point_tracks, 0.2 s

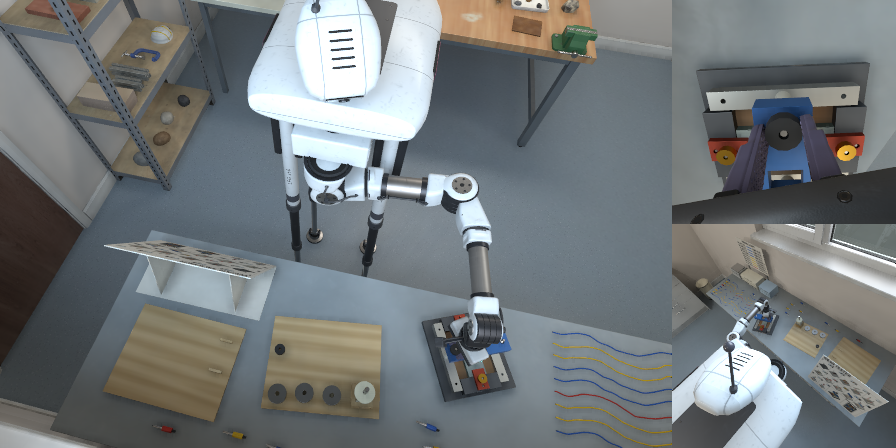R 338 349 1132, -3 48 88, -36 -82 44, 31. Base. Camera 1284, 3 -49 -87
0: (469.7, 337.9, 1.027)
1: (460.4, 356.7, 1.121)
2: (451.4, 339.3, 1.144)
base: (0.000, 0.000, 0.000)

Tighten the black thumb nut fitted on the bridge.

0: (469.2, 338.0, 1.027)
1: (455.7, 352.2, 1.127)
2: (454.9, 344.7, 1.137)
